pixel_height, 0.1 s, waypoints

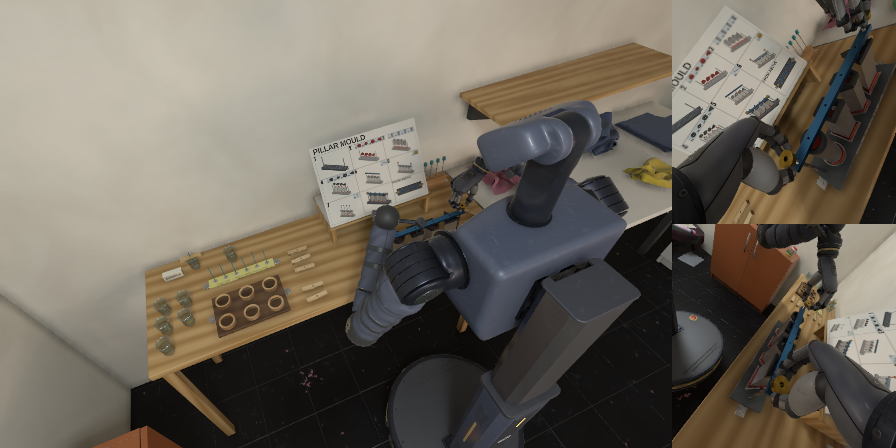R 376 929 942, 0 100 -2, -93 -1 -38, 21, tips 15 26 125, 23 62 125, 6 62 125, -10 43 56, -22 42 51. L 96 929 828, -9 99 5, -14 4 -99, 21, tips 15 -29 124, 23 -65 125, 7 -65 124, -10 -43 56, -22 -42 51. Base. Camera 1097, -6 72 69, 100 8 0

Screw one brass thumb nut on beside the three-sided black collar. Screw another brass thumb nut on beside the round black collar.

R461204168500500500485t502515496i499492497m500494498r500500500l501500500 L385232169500500500485t502476491i498514495m499511496r499501501l500500500 B500500500
